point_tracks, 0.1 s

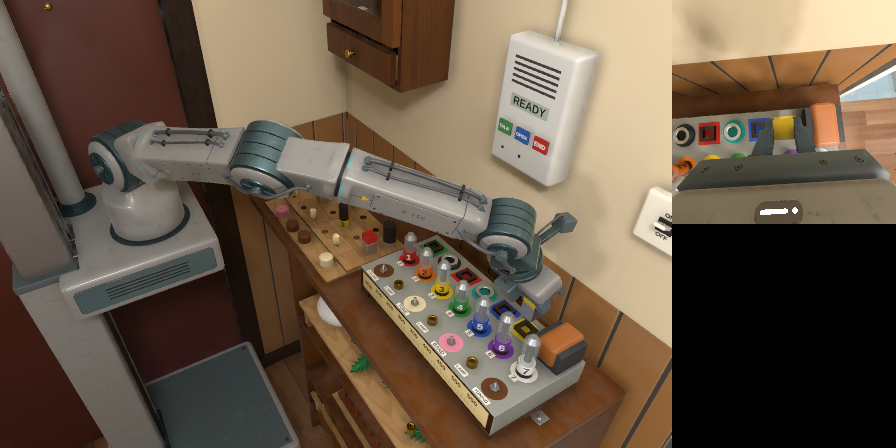R 335 128 851, 45 55 70, 48 52 -71, 25. Base. Camera 776, -5 -79 -61
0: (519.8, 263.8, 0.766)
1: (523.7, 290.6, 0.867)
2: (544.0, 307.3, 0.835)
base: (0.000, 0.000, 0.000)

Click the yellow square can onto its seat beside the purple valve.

0: (518.4, 268.7, 0.771)
1: (527.9, 299.2, 0.863)
2: (537.0, 306.8, 0.848)
